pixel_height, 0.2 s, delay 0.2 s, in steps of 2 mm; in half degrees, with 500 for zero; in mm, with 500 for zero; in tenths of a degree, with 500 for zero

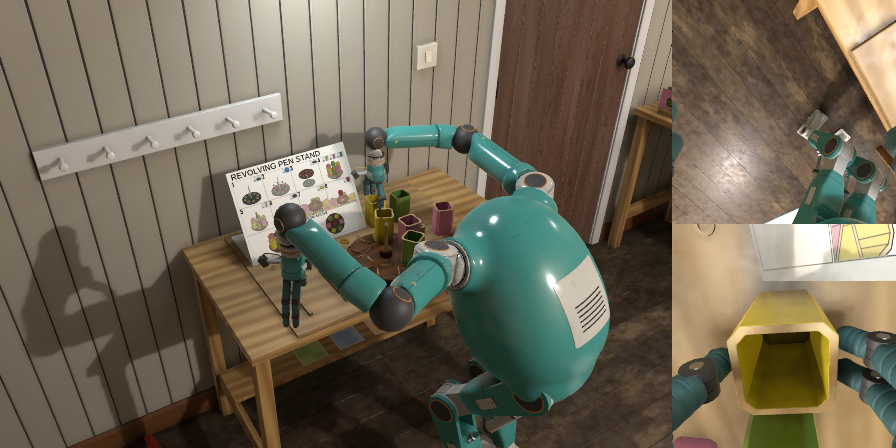R 95 1119 1839, 0 100 -1, -34 1 94, 62, tips 0 -40 146, 12 39 147, -12 39 147. L -127 989 1176, 0 100 0, 15 0 99, 126, tips 0 75 145, 12 -74 147, -12 -74 147. Base. Camera 1998, -2 55 84, 100 3 0

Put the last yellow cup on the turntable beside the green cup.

R374201439500500500478t500506500i500494500m500494500 B500500500
